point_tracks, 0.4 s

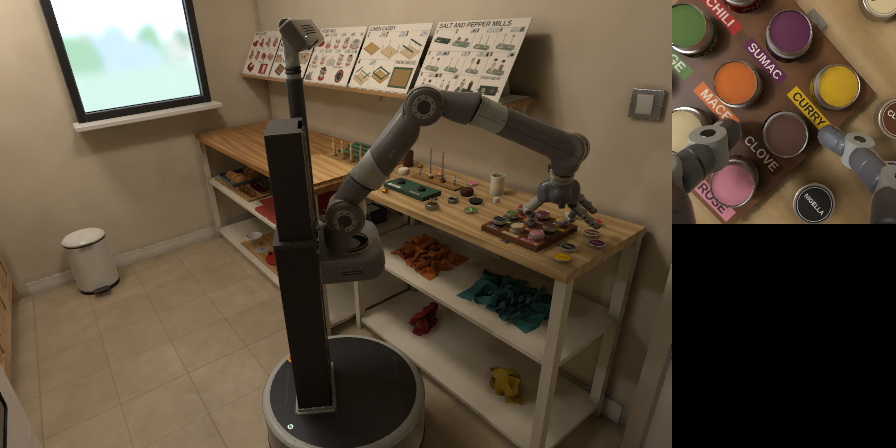R 659 -10 1366, 17 67 72, 98 -1 -22, 66, tips 0 -49 176, 30 124 157, 0 40 178, -30 122 160. Base. Camera 675, -8 -90 -42
0: (556.4, 191.7, 1.279)
1: (533.9, 219.9, 1.375)
2: (564.3, 219.6, 1.356)
3: (0.000, -0.049, 0.176)
4: (0.030, 0.124, 0.157)
5: (0.000, 0.040, 0.178)
6: (-0.030, 0.122, 0.160)
base: (0.000, 0.000, 0.000)

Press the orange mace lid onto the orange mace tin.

0: (546.2, 187.2, 1.239)
1: (524.8, 216.5, 1.335)
2: (553.9, 216.1, 1.317)
3: (0.000, -0.043, 0.176)
4: (0.030, 0.124, 0.158)
6: (-0.030, 0.126, 0.156)
